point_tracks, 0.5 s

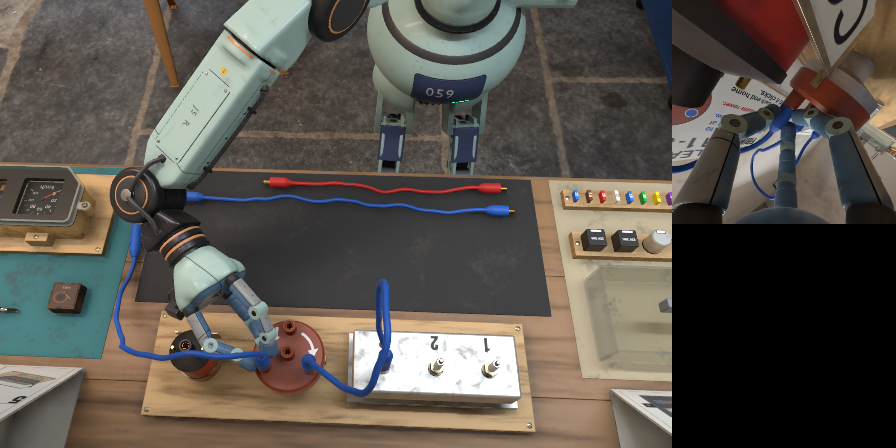R -100 162 660, 59 80 -14, 76 -49 42, 14, tips 0 -13 149, 9 13 147, -10 12 149. Base. Camera 772, -1 -46 -89
0: (203.1, 274.3, 0.677)
1: (244.6, 359.4, 0.653)
2: (266.9, 343.4, 0.667)
3: (0.000, -0.013, 0.149)
4: (0.009, 0.013, 0.147)
5: (-0.010, 0.012, 0.149)
base: (0.000, 0.000, 0.000)

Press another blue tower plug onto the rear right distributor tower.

0: (197.4, 263.3, 0.680)
1: (236.9, 349.1, 0.655)
2: (262.7, 330.8, 0.671)
3: (0.000, -0.016, 0.149)
4: (0.012, 0.015, 0.147)
5: (-0.014, 0.014, 0.149)
